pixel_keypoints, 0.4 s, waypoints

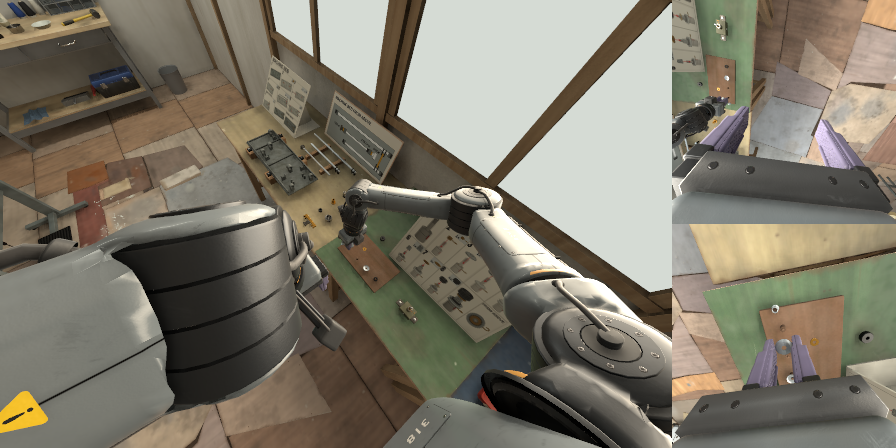R 59 78 885, 0 50 86, 80 -52 30, 23. L -70 128 375, 0 51 86, -80 52 -30, 94. Base. Camera 878, 0 -51 -86

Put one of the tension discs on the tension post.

R534523414527549426533542423 L441581500 B500500500
